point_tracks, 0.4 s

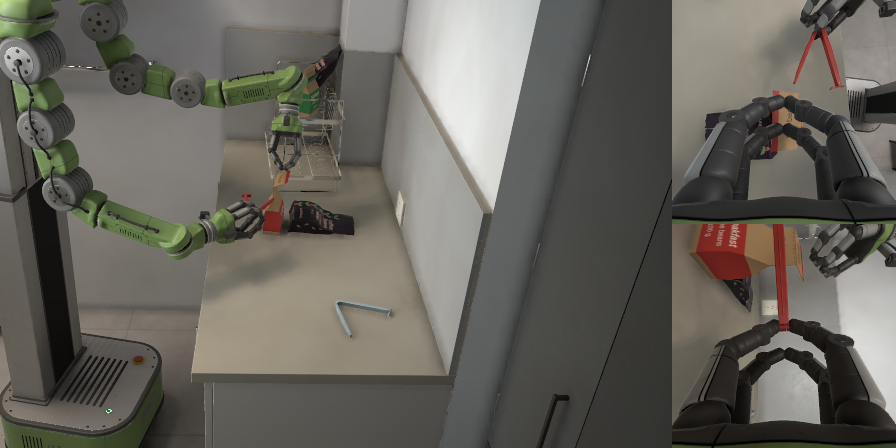R -220 -22 1933, 75 -27 60, 9 -87 -49, 5, tips 18 -10 146, 18 11 147, -18 6 144, -18 -6 144. L -155 -172 2052, -10 100 -1, -100 -10 -1, 0, tips 18 6 146, 18 -7 146, -18 -8 145, -18 6 145. Base. Camera 1086, 9 -87 -49
0: (219.8, 226.6, 1.860)
1: (256.2, 218.9, 1.939)
2: (256.5, 211.0, 1.926)
3: (0.018, -0.010, 0.146)
4: (0.018, 0.011, 0.147)
5: (-0.018, 0.006, 0.144)
6: (-0.018, -0.006, 0.144)
10: (286.6, 124.7, 2.052)
11: (279.4, 164.6, 2.052)
12: (286.1, 165.2, 2.052)
13: (0.018, 0.006, 0.146)
14: (0.018, -0.007, 0.146)
15: (-0.018, -0.008, 0.145)
16: (-0.018, 0.006, 0.145)
base: (0.000, 0.000, 0.000)

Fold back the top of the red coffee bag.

0: (222.2, 227.5, 1.860)
1: (258.3, 218.6, 1.938)
2: (258.5, 212.4, 1.928)
3: (0.018, -0.001, 0.143)
4: (0.018, -0.003, 0.141)
5: (-0.018, 0.001, 0.141)
6: (-0.018, 0.000, 0.141)
10: (285.5, 124.7, 2.055)
11: (278.2, 164.6, 2.054)
12: (284.9, 165.2, 2.055)
13: (0.018, 0.009, 0.146)
14: (0.018, -0.008, 0.146)
15: (-0.018, -0.009, 0.145)
16: (-0.018, 0.009, 0.146)
